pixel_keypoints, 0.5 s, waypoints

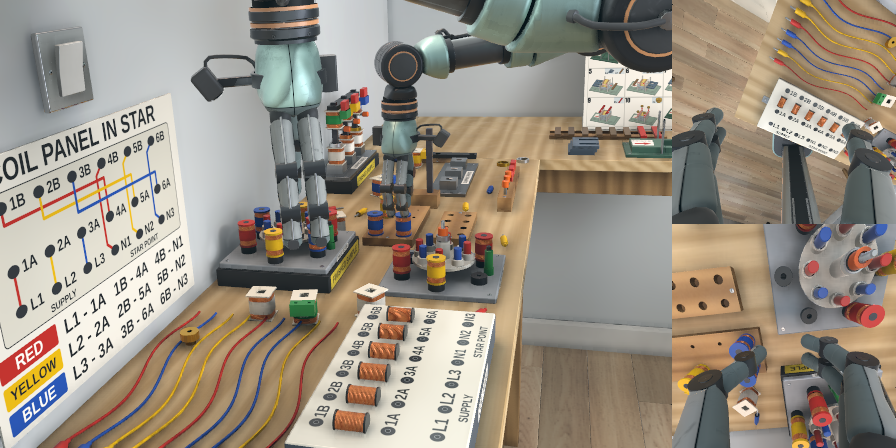R 112 -34 1287, 5 95 31, -33 31 -89, 38, tips 0 -28 146, 12 26 146, -12 27 147. L -35 -18 696, 6 94 32, -13 -31 94, 126, tips 0 75 145, 12 -74 147, -12 -74 147. Base. Camera 1288, -5 -94 -32

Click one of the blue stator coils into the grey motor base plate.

R565375553572466548560479557t500500500i500499500m500500500 L452274499 B501500500
